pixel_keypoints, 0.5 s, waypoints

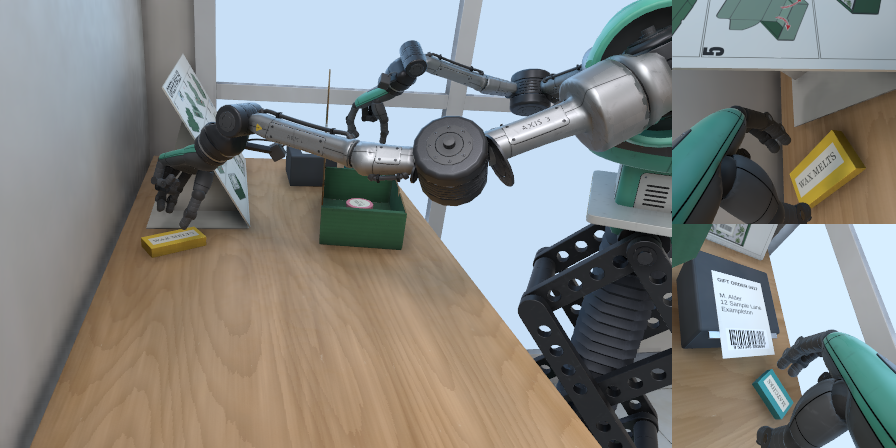R 79 -215 1339, 3 86 51, -85 -25 47, 63, tips 15 8 125, 24 86 126, 7 85 125, -10 41 66, -21 39 60. L -278 -19 948, -40 91 12, 62 37 -69, 63, tips 15 -7 124, 24 -86 125, 6 -85 125, -10 -40 66, -21 -39 60. Base. Camera 454, 8 -91 -41

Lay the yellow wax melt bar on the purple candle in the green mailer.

R519319561533392549513378567t500500500i500500500m500500500r500500500l500500500 L365387500351496498329469502t500500500i500500500m500500500r500500500l500500500 B500500500
